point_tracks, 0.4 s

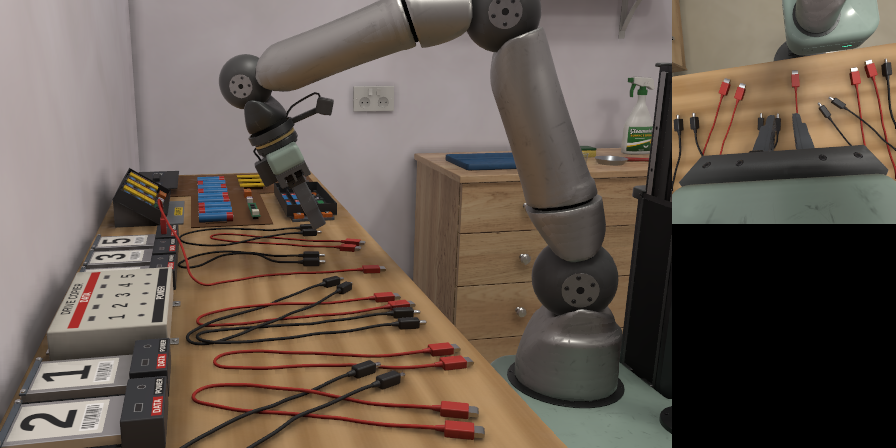R -32 -11 1051, 43 86 29, 14 25 -96, 24. Camera 335, 0 -97 -25
0: (278.2, 145.5, 1.016)
1: (312.6, 212.5, 1.072)
2: (315.8, 219.4, 1.030)

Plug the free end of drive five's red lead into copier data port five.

0: (290.3, 176.0, 1.006)
1: (339.1, 232.8, 1.061)
2: (343.2, 240.7, 1.019)
